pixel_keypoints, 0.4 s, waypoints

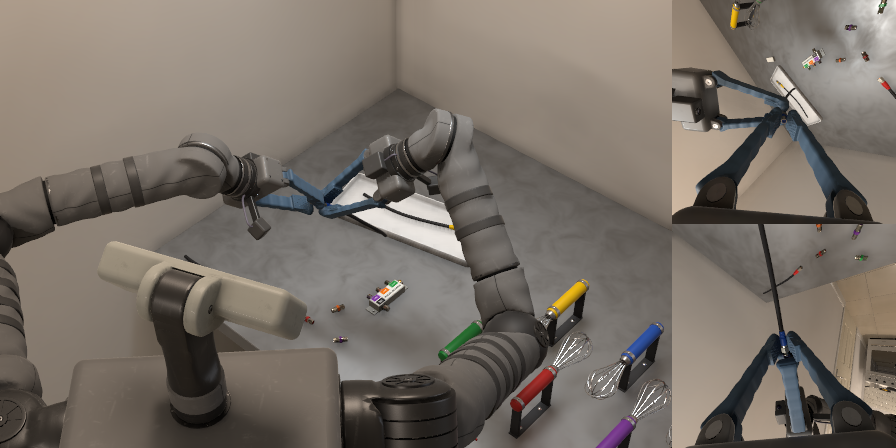R -13 -33 1879, -74 40 54, 19 89 -41, 10. L -41 -37 1856, 65 20 73, -74 37 56, 8. Camera 1515, -4 -73 -68

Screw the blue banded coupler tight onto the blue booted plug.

R545424500490461499492477501 L424441500471459499477471501
